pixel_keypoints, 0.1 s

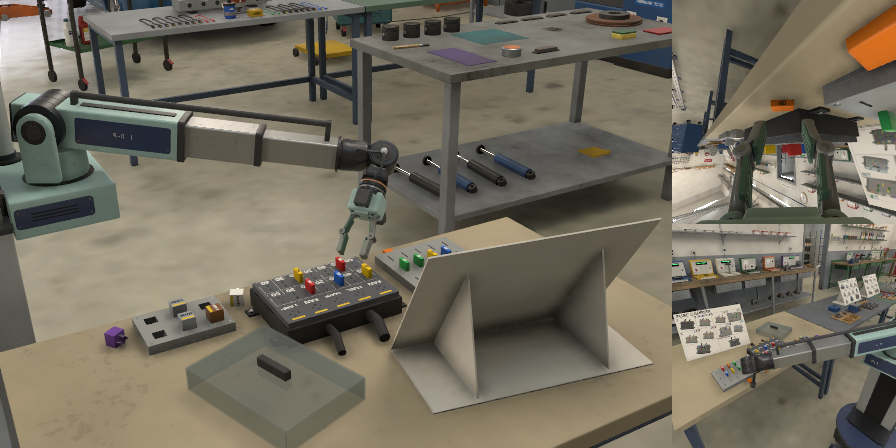R 37 56 1705, -30 90 -33, 91 16 -38, 43. Base. Camera 812, -2 -91 -42

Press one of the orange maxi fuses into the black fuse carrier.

R531475504503544505529551504 B500500500
